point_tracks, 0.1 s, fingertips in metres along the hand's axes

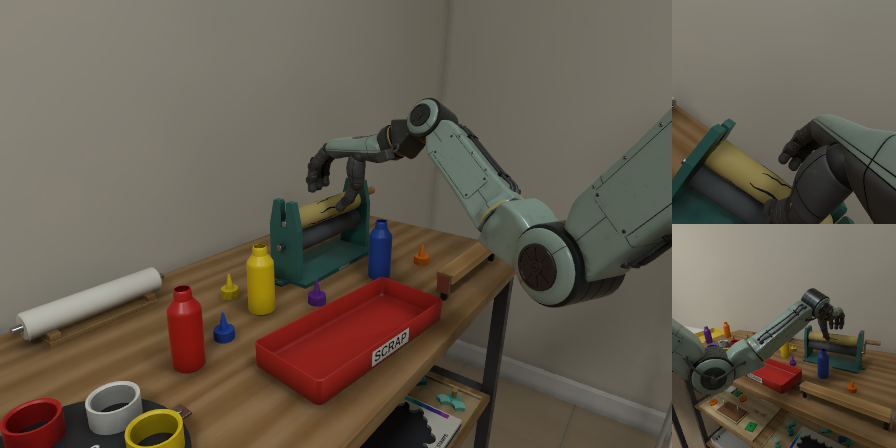R -15 -61 958, -35 78 52, -72 -58 38, 54, tips 20 21 148, 27 93 150, 5 95 150, -16 94 146. Base. Camera 403, 2 -95 -32
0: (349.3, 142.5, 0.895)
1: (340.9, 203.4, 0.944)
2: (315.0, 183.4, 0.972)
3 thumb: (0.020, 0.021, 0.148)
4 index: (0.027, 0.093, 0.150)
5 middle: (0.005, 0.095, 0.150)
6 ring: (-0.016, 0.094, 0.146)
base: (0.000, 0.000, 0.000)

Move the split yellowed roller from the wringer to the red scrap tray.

0: (345.6, 152.5, 0.907)
1: (336.4, 211.2, 0.957)
2: (312.9, 192.7, 0.982)
3 thumb: (0.020, 0.025, 0.148)
4 index: (0.027, 0.089, 0.150)
5 middle: (0.005, 0.092, 0.150)
6 ring: (-0.017, 0.092, 0.145)
